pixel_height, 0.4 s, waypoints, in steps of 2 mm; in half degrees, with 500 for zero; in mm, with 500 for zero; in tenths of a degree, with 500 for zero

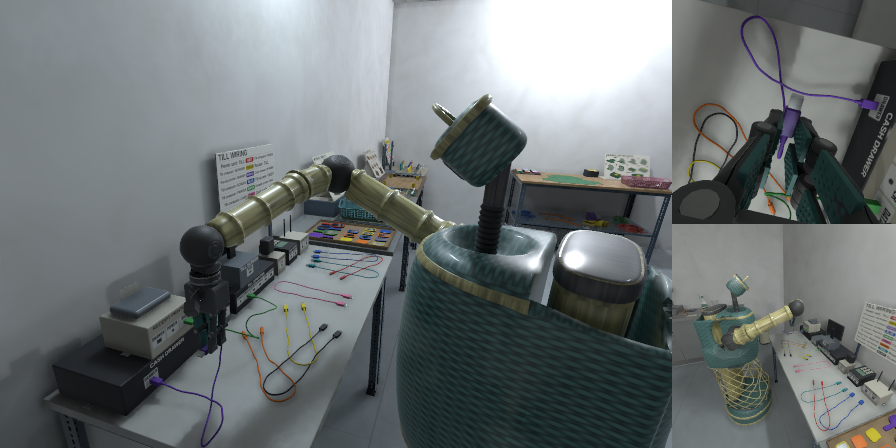R -272 509 682, 0 100 0, -93 0 38, 14. Base. Camera 1474, 1 31 95, 100 -2 0

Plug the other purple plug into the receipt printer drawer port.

R201335483500566500487 B500500500
